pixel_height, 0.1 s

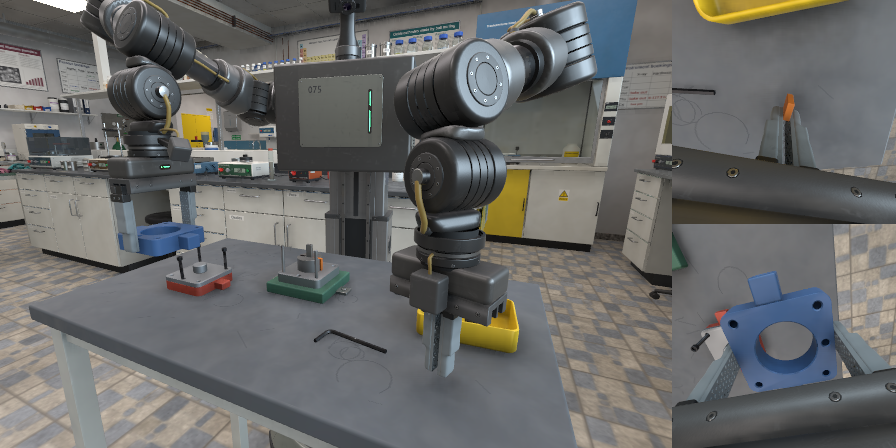R -272 137 513, 0 100 0, -44 0 -90, 92. L 116 238 337, 0 100 0, 70 0 -71, 5. Camera 267, 0 23 97, 100 0 0

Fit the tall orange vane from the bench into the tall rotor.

R162231134500500500490 L424328056500509500495
